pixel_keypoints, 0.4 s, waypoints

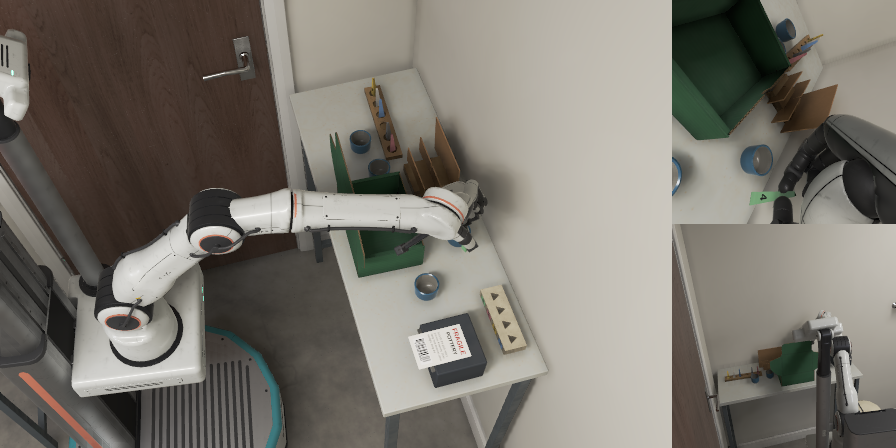R 295 26 1663, 54 51 67, -15 -72 67, 0, tips 24 52 155, 27 77 157, 9 62 94, -14 59 84, -30 58 76. Base. Camera 1541, -4 -55 -84

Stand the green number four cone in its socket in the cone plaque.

R634533481658573486656561484t501504498i501496498m500500500r500500500l501500501 B500500500
